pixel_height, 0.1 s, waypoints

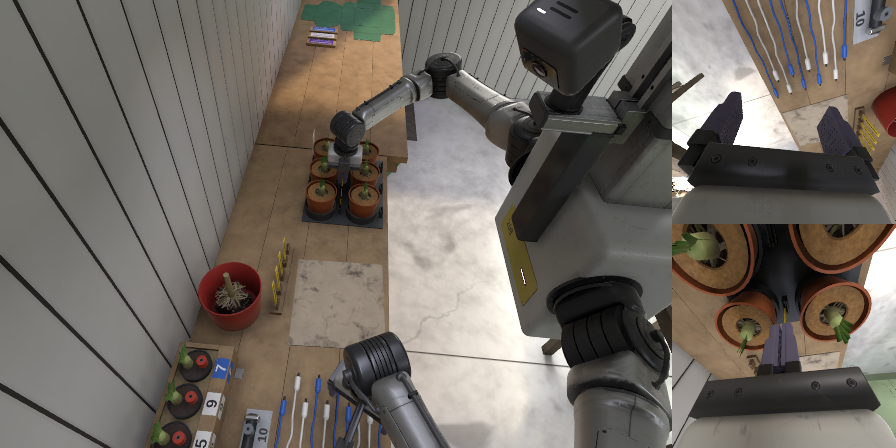R 68 813 879, 0 100 0, 100 0 -7, 1. L 86 707 204, 0 100 0, -82 0 57, 94. Base. Camera 956, 4 76 65, 100 -6 0

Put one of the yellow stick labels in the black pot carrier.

R342179123501499500499 L361402250500501500500 B500500500
